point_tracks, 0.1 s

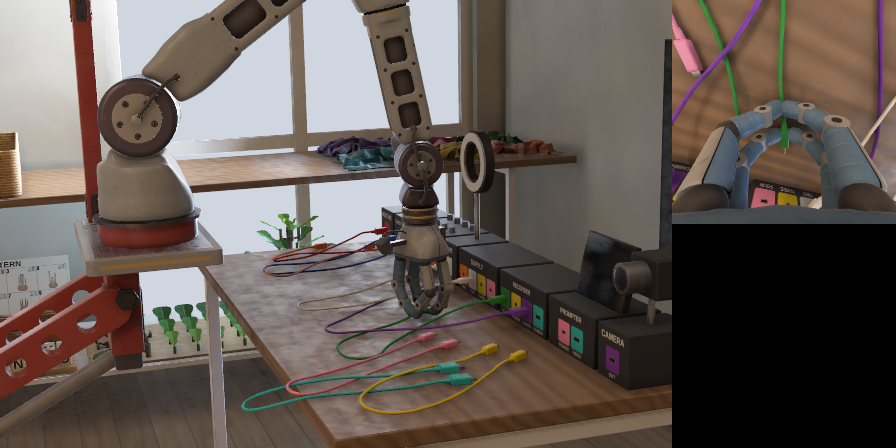R 146 144 1828, 4 98 20, -61 -14 78, 0, tips 19 -7 144, 18 3 143, -18 10 145, -18 -11 145. Base. Camera 527, -3 -98 -20
0: (419.3, 238.7, 1.804)
1: (424.9, 308.8, 1.820)
2: (416.9, 306.5, 1.836)
3: (0.019, -0.007, 0.144)
4: (0.018, 0.003, 0.143)
5: (-0.018, 0.010, 0.145)
6: (-0.018, -0.011, 0.145)
base: (0.000, 0.000, 0.000)

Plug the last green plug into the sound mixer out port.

0: (417.4, 220.2, 1.810)
1: (423.0, 290.2, 1.827)
2: (415.2, 288.0, 1.842)
3: (0.019, 0.024, 0.122)
4: (0.018, -0.037, 0.108)
5: (-0.018, -0.037, 0.107)
6: (-0.018, 0.036, 0.106)
